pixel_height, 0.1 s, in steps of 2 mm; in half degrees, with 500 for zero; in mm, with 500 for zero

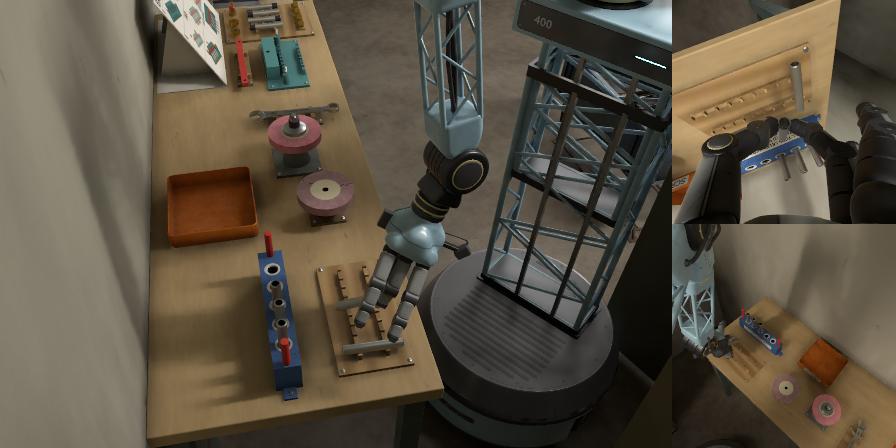R 73 923 747, -41 87 -26, -10 -32 -94, 11, tips 0 -18 175, 30 101 174, 0 16 177, -30 102 173. Camera 1884, -1 71 71, 100 1 0

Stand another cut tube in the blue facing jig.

R367282489493511480489t500522490i500498501m500468483r500494503
